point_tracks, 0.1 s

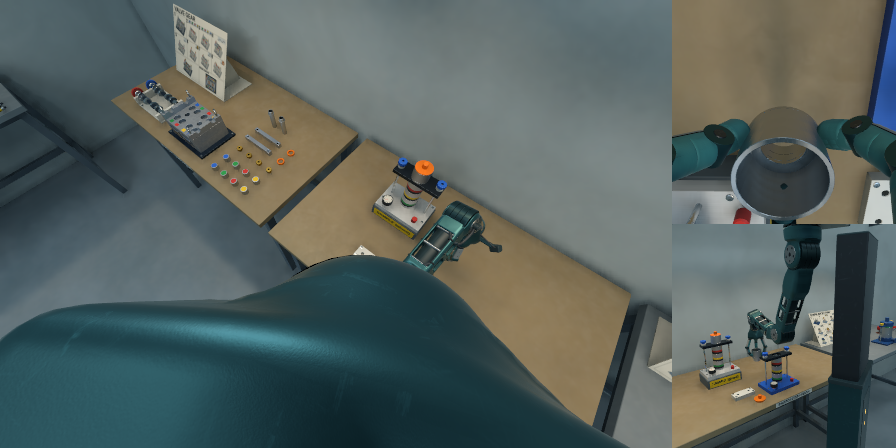R 356 67 801, 1 44 90, -94 31 -15, 51, tips 0 -34 152, 29 17 152, -29 17 152. Base. Camera 893, 0 -45 -89
0: (463.8, 227.8, 0.693)
1: (456.6, 240.3, 0.806)
2: (437.2, 247.6, 0.796)
3: (0.000, -0.034, 0.152)
4: (0.029, 0.017, 0.152)
5: (-0.029, 0.017, 0.152)
base: (0.000, 0.000, 0.000)

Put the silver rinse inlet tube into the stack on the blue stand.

0: (467.1, 232.0, 0.644)
1: (457.0, 246.9, 0.754)
2: (439.7, 251.1, 0.748)
3: (0.000, -0.010, 0.143)
4: (0.000, -0.001, 0.137)
5: (0.001, 0.000, 0.137)
